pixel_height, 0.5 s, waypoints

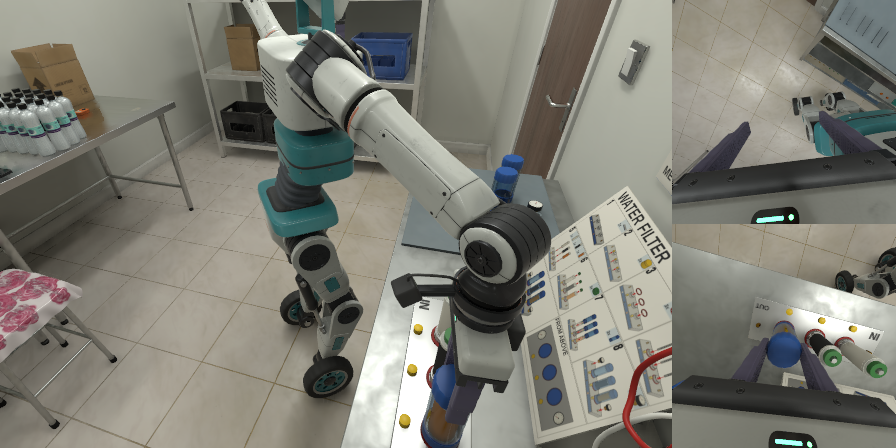R 146 470 250, -1 100 0, 19 0 98, 57. L -18 257 1330, 0 100 0, 36 0 -93, 128. Base. Camera 633, -2 59 80, 100 3 0

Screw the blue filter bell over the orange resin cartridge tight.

R455389164499499501515 L332056377
